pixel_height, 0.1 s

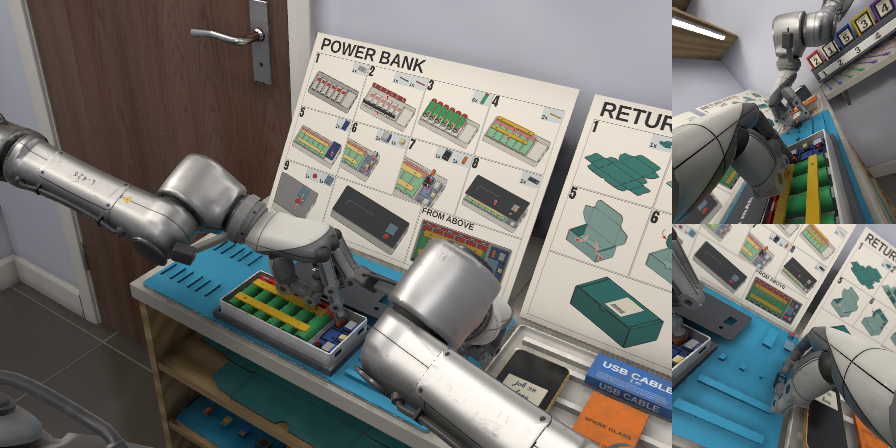R 135 580 613, -8 99 10, 62 -3 78, 6, tips 17 34 123, 19 66 124, 7 47 73, -11 44 65. L 1 564 694, 47 87 -18, -81 50 31, 0, tips 22 -47 87, 19 -52 135, 6 -47 80, -11 -43 72. Base. Camera 604, 0 53 85, 100 0 0

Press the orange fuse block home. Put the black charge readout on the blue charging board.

R452364023500500500494t501506498i500495498m500501497r500501497 L337303050t500500500i500502499m500500500r500500500 B500500500
